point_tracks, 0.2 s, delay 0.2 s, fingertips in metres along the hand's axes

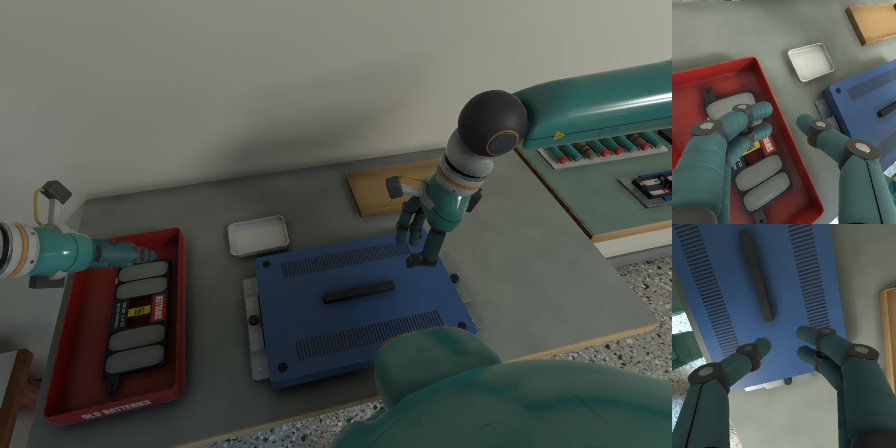R 116 37 605, -24 63 74, -4 -76 65, 25, tips 0 -22 146, 12 20 147, -12 21 147. L -291 45 562, 35 11 93, 93 0 -36, 24, tips 0 21 145, 12 -20 147, -12 -20 146. Base. Camera 592, 2 -65 -76
0: (444.5, 193.9, 0.517)
1: (412.3, 259.0, 0.590)
2: (407.7, 235.7, 0.619)
3 thumb: (0.000, -0.022, 0.146)
4 index: (0.012, 0.020, 0.147)
5 middle: (-0.012, 0.021, 0.147)
10: (47.0, 250.5, 0.451)
11: (145.1, 254.4, 0.554)
12: (122.3, 253.6, 0.570)
13 thumb: (0.000, 0.021, 0.145)
14 index: (0.012, -0.020, 0.147)
15 middle: (-0.012, -0.020, 0.146)
base: (0.000, 0.000, 0.000)

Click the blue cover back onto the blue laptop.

0: (522.7, 167.2, 0.521)
1: (464.2, 227.9, 0.593)
2: (463.2, 207.2, 0.622)
3 thumb: (0.000, -0.021, 0.146)
4 index: (0.012, 0.021, 0.147)
10: (46.6, 250.7, 0.450)
11: (144.7, 254.6, 0.554)
12: (122.0, 253.8, 0.570)
15 middle: (-0.012, -0.019, 0.147)
